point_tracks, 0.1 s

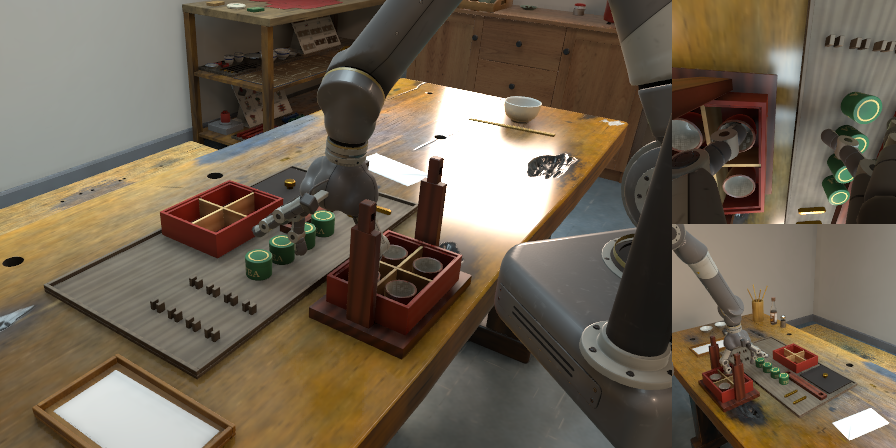R -6 54 964, -11 85 51, -83 -36 43, 99, tips 0 -62 176, 30 125 157, 0 60 178, -30 122 159. Base. Camera 567, 4 -88 -47
0: (339.9, 190.4, 0.903)
1: (363.0, 272.0, 0.939)
2: (300.9, 242.8, 0.990)
3: (0.000, -0.062, 0.176)
4: (0.030, 0.125, 0.157)
5: (0.000, 0.060, 0.178)
6: (-0.030, 0.122, 0.159)
base: (0.000, 0.000, 0.000)

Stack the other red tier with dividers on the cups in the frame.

0: (340.2, 177.1, 0.894)
1: (363.8, 260.1, 0.930)
2: (300.7, 231.2, 0.981)
3: (0.000, -0.063, 0.176)
6: (-0.030, 0.125, 0.156)
